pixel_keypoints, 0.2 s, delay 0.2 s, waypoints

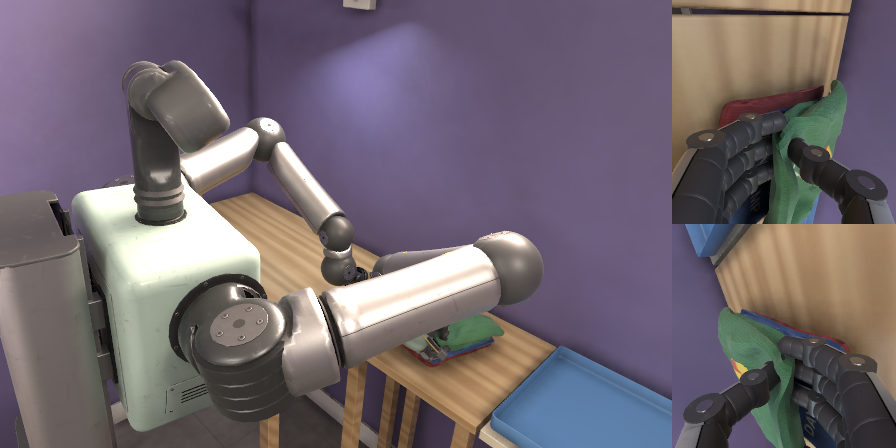R 231 259 1141, 56 41 71, -62 78 4, 5, tips 0 -10 143, 23 5 145, 0 13 147, -23 8 146. L 150 202 1253, 62 46 64, 55 -83 6, 6, tips 0 11 143, 23 -7 144, 0 -13 146, -23 -10 145. Base. Camera 788, 6 -90 -43

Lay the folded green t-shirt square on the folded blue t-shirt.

R573658498600672498595681498t500509496i500499500m500492498r500496499 L527601498558621498554631499t500493497i500502499m500506498r500502499 B500501500
